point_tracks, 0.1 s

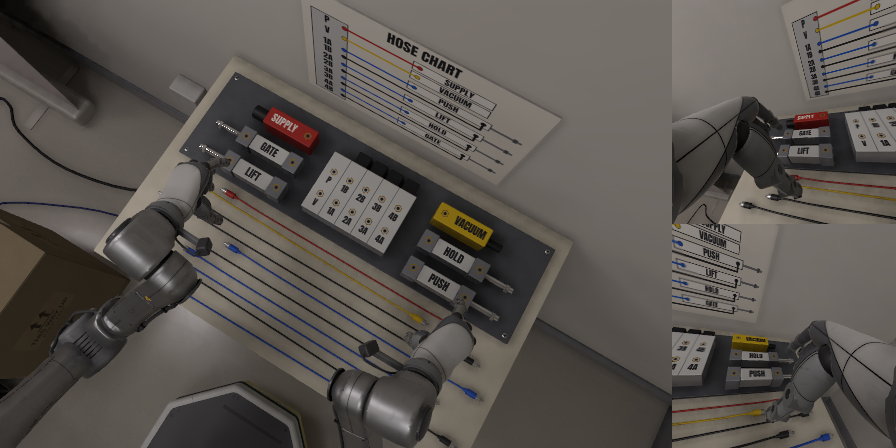R 172 166 900, 1 -10 99, 85 -53 -6, 62, tips 10 -3 134, 16 104 136, 7 47 80, -11 43 72. L -212 -61 954, 29 6 95, -6 100 -5, 62, tips 10 3 134, 16 -105 136, 6 -47 80, -11 -43 72. Base. Camera 1087, 0 -23 -97
0: (447.6, 340.6, 0.781)
1: (413.1, 330.0, 0.903)
2: (453.4, 305.6, 0.897)
3: (0.010, -0.003, 0.134)
4: (0.016, 0.104, 0.136)
5: (0.007, 0.047, 0.080)
6: (-0.011, 0.043, 0.072)
10: (184.3, 181.1, 0.840)
11: (219.6, 212.2, 0.952)
12: (222.7, 168.2, 0.956)
13: (0.010, 0.003, 0.134)
14: (0.016, -0.105, 0.136)
15: (0.006, -0.047, 0.080)
16: (-0.011, -0.043, 0.072)
base: (0.000, 0.000, 0.000)

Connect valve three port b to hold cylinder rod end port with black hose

0: (440.7, 339.2, 0.783)
1: (415.0, 334.7, 0.905)
2: (446.7, 311.2, 0.901)
3: (0.011, 0.007, 0.134)
4: (0.016, 0.094, 0.136)
5: (0.006, 0.047, 0.080)
10: (185.4, 185.2, 0.841)
11: (213.3, 212.6, 0.957)
12: (219.0, 175.6, 0.960)
13: (0.011, -0.006, 0.134)
14: (0.016, -0.095, 0.136)
